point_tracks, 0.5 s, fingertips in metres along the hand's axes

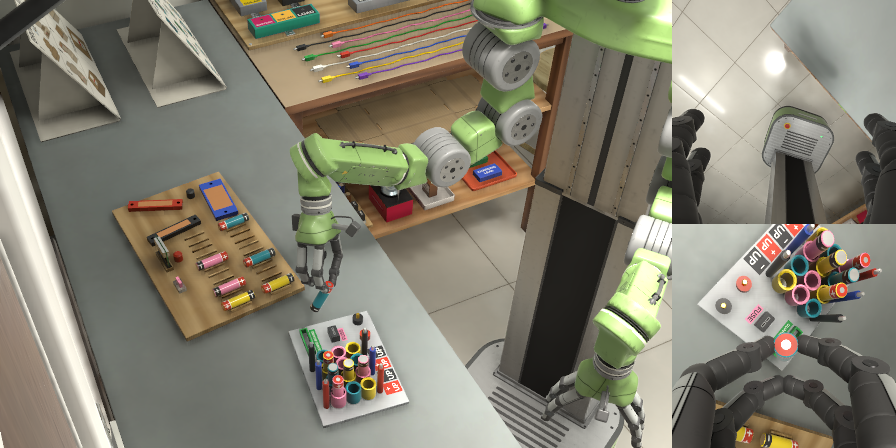R -30 114 1705, 5 94 34, -45 33 -83, 13, tips 18 -13 146, 18 17 146, -18 4 143, -18 -6 143. L 431 328 1459, 1 72 70, -93 -24 26, 126, tips 18 74 147, 18 -74 147, -18 -74 147, -18 74 147. Base. Camera 1415, -1 -72 -70
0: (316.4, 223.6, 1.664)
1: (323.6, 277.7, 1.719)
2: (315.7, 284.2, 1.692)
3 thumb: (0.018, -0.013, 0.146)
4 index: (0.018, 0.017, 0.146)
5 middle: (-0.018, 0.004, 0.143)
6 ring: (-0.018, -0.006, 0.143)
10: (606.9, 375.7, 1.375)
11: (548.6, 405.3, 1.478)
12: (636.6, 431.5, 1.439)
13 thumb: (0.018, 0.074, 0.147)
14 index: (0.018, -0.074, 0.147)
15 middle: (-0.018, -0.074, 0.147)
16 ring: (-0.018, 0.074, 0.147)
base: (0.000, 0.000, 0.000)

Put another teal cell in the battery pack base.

0: (326.9, 255.3, 1.591)
1: (352.2, 309.1, 1.633)
2: (344.4, 314.4, 1.623)
3 thumb: (0.018, 0.008, 0.136)
4 index: (0.018, -0.016, 0.129)
5 middle: (-0.018, -0.016, 0.131)
6 ring: (-0.018, 0.014, 0.131)
10: (606.9, 375.9, 1.375)
11: (548.6, 405.5, 1.478)
12: (636.6, 431.7, 1.439)
